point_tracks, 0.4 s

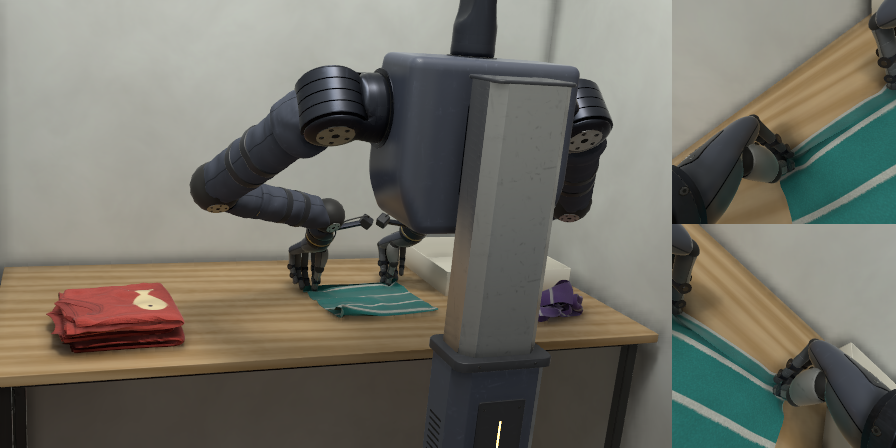R 121 130 1949, -12 96 25, -45 -27 85, 0, tips 15 36 126, 22 50 125, 4 51 126, -13 47 122, -28 49 109. L -53 139 1867, -5 96 28, 39 27 -88, 0, tips 15 -37 125, 21 -51 126, 4 -51 126, -12 -47 122, -28 -49 109. Base. Camera 610, 7 -97 -24
0: (391.9, 229.3, 1.919)
1: (387.2, 278.3, 1.940)
2: (383.0, 275.6, 1.957)
3: (0.015, 0.036, 0.126)
4: (0.022, 0.050, 0.125)
5: (0.004, 0.051, 0.126)
6: (-0.013, 0.047, 0.122)
7: (-0.028, 0.049, 0.109)
10: (314.2, 233.3, 1.834)
11: (313.6, 284.3, 1.858)
12: (310.5, 281.4, 1.876)
13: (0.015, -0.037, 0.125)
14: (0.021, -0.051, 0.126)
15: (0.004, -0.051, 0.126)
16: (-0.012, -0.047, 0.122)
17: (-0.028, -0.049, 0.109)
base: (0.000, 0.000, 0.000)

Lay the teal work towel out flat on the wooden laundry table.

0: (392.0, 228.2, 1.918)
1: (387.4, 277.3, 1.939)
2: (383.2, 274.6, 1.956)
3: (0.017, 0.055, 0.119)
4: (0.020, 0.040, 0.122)
5: (0.005, 0.048, 0.124)
7: (-0.028, 0.050, 0.109)
10: (314.3, 231.5, 1.833)
11: (313.7, 282.6, 1.857)
12: (310.5, 279.7, 1.875)
13: (0.016, -0.055, 0.119)
14: (0.020, -0.041, 0.123)
15: (0.004, -0.047, 0.124)
17: (-0.027, -0.049, 0.109)
